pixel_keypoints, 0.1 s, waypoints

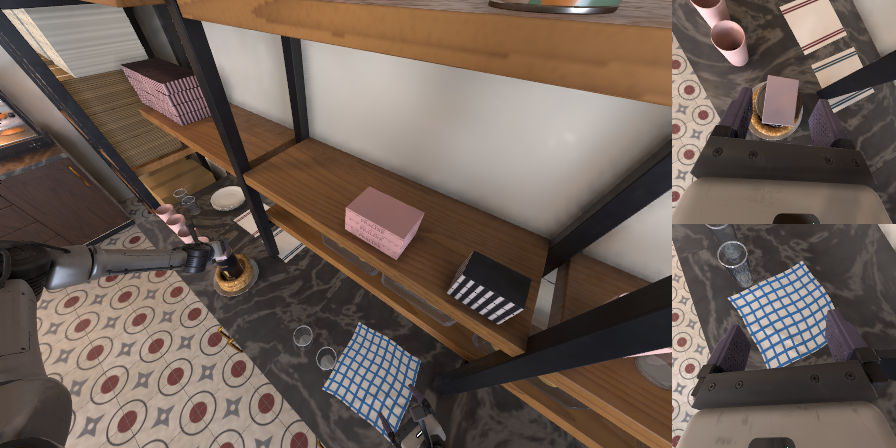R 166 476 585, -36 -15 92, 82 -53 24, 94. L -453 84 830, -20 -10 98, 96 -20 18, 71. Base. Head 29 49. Camera 953, 0 -66 -75

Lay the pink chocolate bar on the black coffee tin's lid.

R597846500546794501578748500 L361545449387529457361537456 B500500500 E497500
